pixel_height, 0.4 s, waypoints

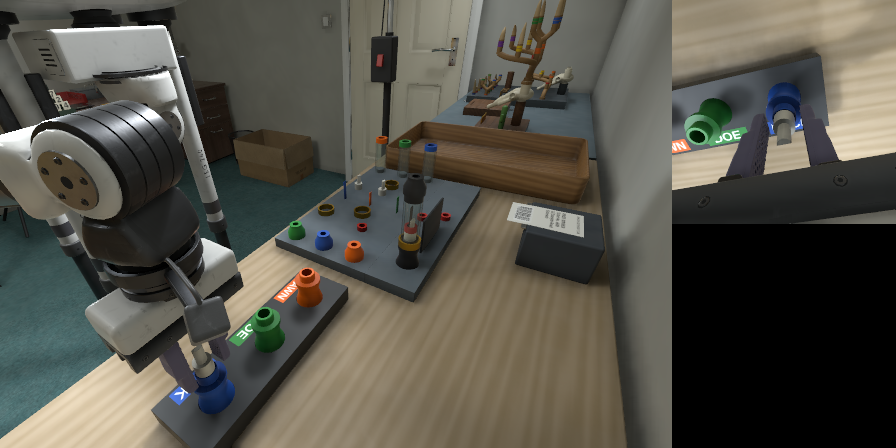R -151 295 203, -1 100 1, -53 0 -84, 31. Camera 387, -2 54 84, 100 4 0

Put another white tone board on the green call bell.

R199353106500500500501
